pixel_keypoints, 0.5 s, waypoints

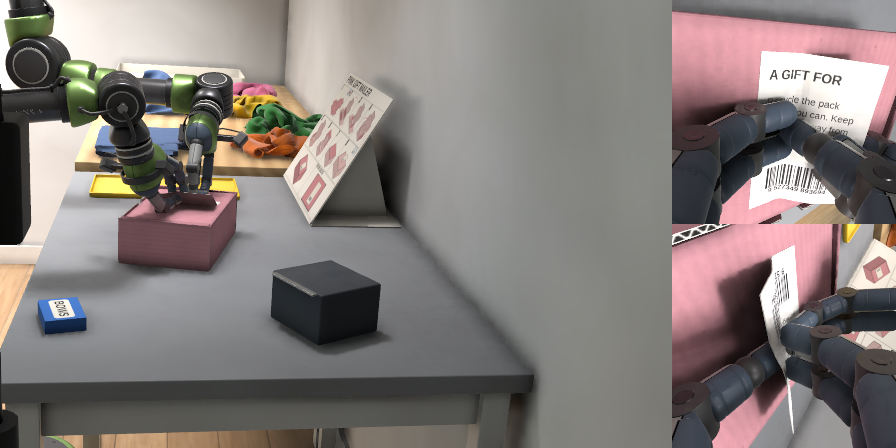R -282 -53 1553, 28 34 90, 12 -94 32, 0, tips 0 -7 145, 12 6 146, -12 6 147. L -256 -53 1597, -7 96 -26, -4 -26 -96, 0, tips 0 7 145, 12 -1 145, -12 -1 145. Base. Camera 1284, 7 -96 -28

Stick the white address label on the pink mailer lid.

R308409498338461498341438499t500490500i500508500m500508500 L366367501358457501360461501t500498499i500498501m500499500
